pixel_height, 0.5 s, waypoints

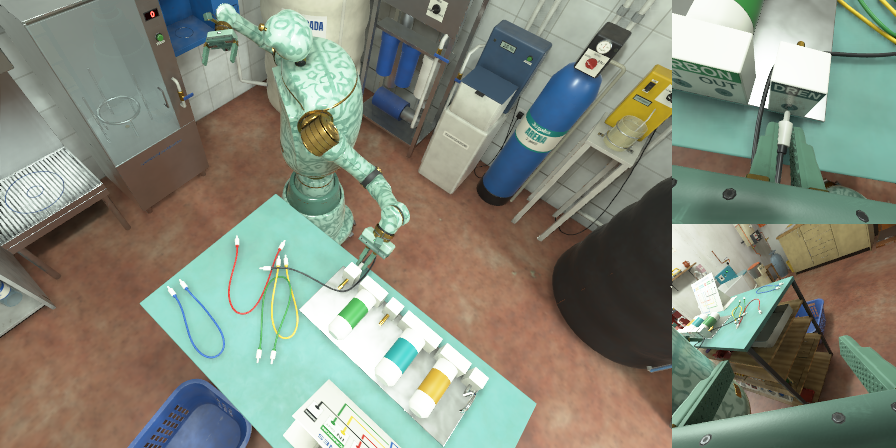R -373 944 1294, -5 31 -95, -95 29 14, 110. L 195 1147 542, -42 77 -48, -75 1 67, 13. Base. Camera 1186, 8 85 52, 100 -9 0

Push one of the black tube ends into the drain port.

R217059242 L360264039500500500487 B500500500
